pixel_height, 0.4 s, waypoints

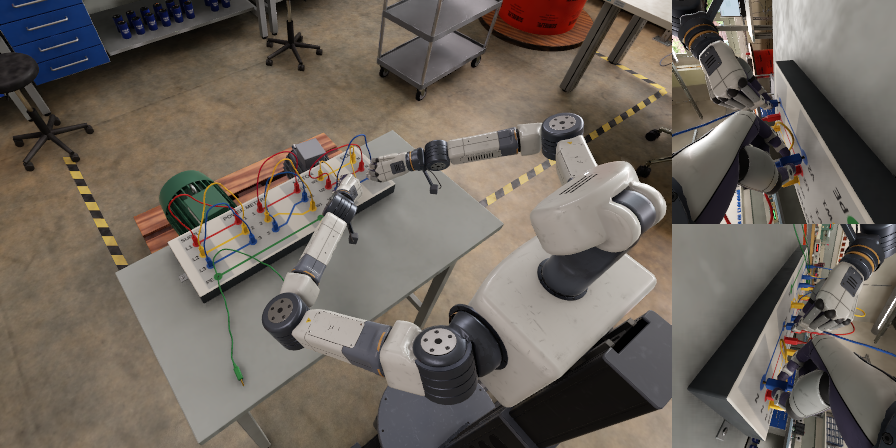R 138 970 913, -50 62 60, -80 -7 -59, 2, tips 15 34 123, 16 58 124, 7 45 62, -10 43 56, -22 42 51. L 30 970 832, -46 62 64, -81 1 -59, 2, tips 14 -35 123, 16 -59 125, 7 -45 63, -10 -43 56, -22 -42 51. Base. Camera 1043, 2 81 59, 100 -2 0

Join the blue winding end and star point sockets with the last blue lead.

R371171071500500499503t500497500i500503500r500500500l501500500 L337190071499500500504t500503500i500497500m500500500r500500500l500500500 B500500500
